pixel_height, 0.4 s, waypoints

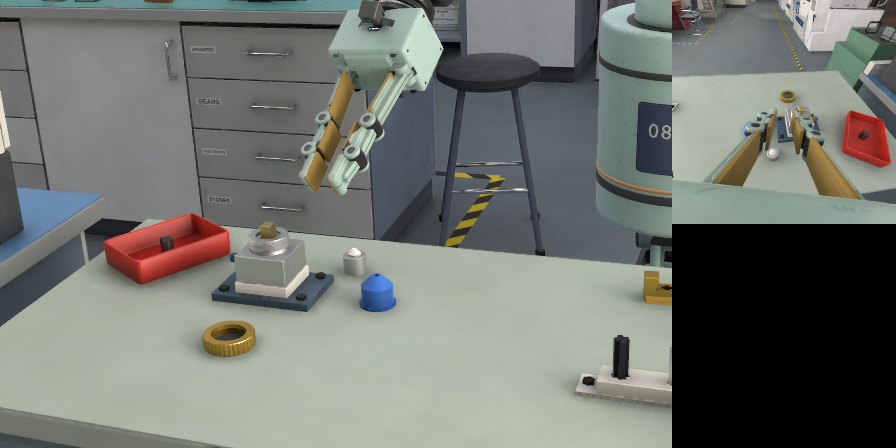R -40 469 1318, -41 57 -71, -83 8 55, 30. Camera 608, -2 38 92, 100 6 0

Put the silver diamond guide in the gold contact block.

R361206085505525505516
